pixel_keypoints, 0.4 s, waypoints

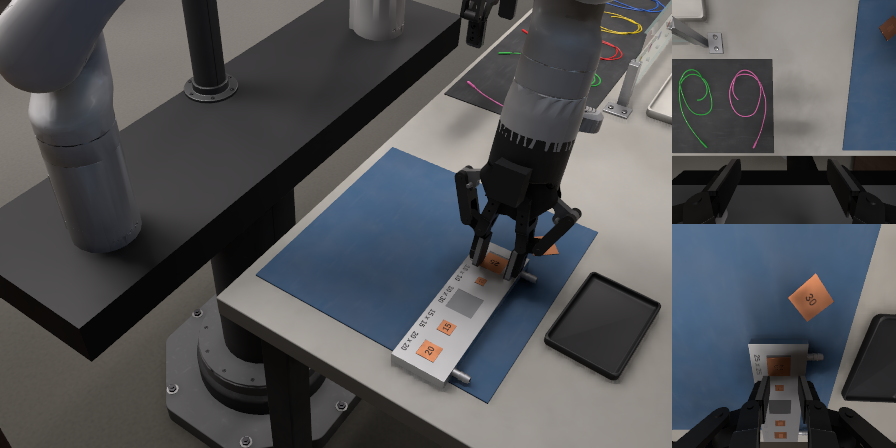R 176 30 787, -15 85 51, 82 39 -42, 31. L 202 -261 948, 0 73 69, -58 56 -59, 85. Camera 604, 0 -73 -69

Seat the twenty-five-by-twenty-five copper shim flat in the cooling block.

R701409490647543491690573491 L668102500
